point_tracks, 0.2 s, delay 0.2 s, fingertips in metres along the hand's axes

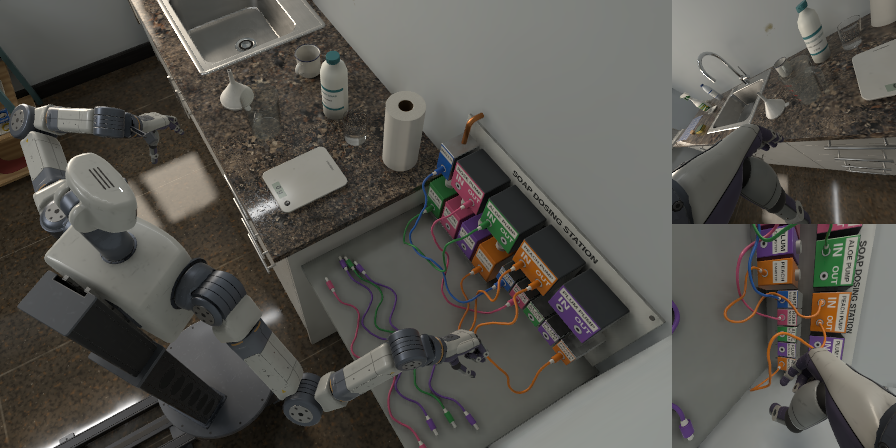R 330 332 1178, 62 71 33, 62 -70 35, 16, tips 15 25 124, 15 68 125, 7 43 74, -10 40 66, -21 39 60. L -481 -224 1425, 4 50 87, -46 78 -42, 96, tips 15 12 123, 21 -106 124, 4 -106 125, -13 -107 122, -28 -104 102. Base. Camera 1375, -4 -50 -87
0: (447.4, 331.5, 1.138)
1: (471.2, 370.2, 1.172)
2: (479.2, 358.1, 1.184)
3 thumb: (0.015, 0.025, 0.124)
4 index: (0.015, 0.068, 0.125)
5 middle: (0.007, 0.043, 0.074)
6 ring: (-0.010, 0.040, 0.066)
7 little: (-0.021, 0.039, 0.060)
10: (150.9, 115.3, 1.321)
11: (153.5, 158.9, 1.400)
12: (178.3, 130.0, 1.449)
13 thumb: (0.015, 0.012, 0.123)
14 index: (0.021, -0.106, 0.124)
15 middle: (0.004, -0.106, 0.125)
16 ring: (-0.013, -0.107, 0.122)
17 little: (-0.028, -0.104, 0.102)
base: (0.000, 0.000, 0.000)

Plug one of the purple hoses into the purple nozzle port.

0: (452.6, 365.9, 1.181)
1: (468.3, 408.9, 1.205)
2: (479.0, 399.6, 1.215)
5 middle: (0.007, 0.044, 0.074)
10: (151.0, 115.4, 1.321)
11: (153.5, 158.9, 1.400)
12: (178.3, 130.0, 1.449)
